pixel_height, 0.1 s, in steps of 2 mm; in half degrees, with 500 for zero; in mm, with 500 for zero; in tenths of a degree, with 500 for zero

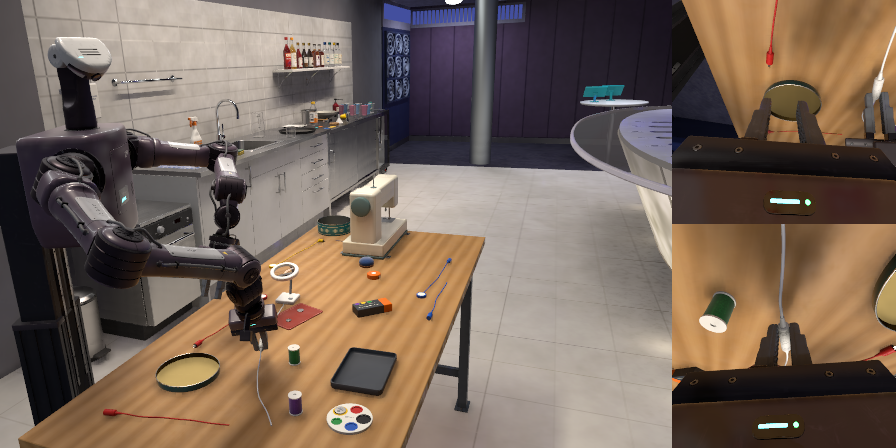R -213 678 1216, 6 92 40, -99 9 -7, 13. L -352 584 1328, -21 90 -38, 94 7 -34, 30. Base. Camera 1531, -1 29 96, 100 3 0

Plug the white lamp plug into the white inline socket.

R259349419499501509487 L200293472498508494500 B500500500
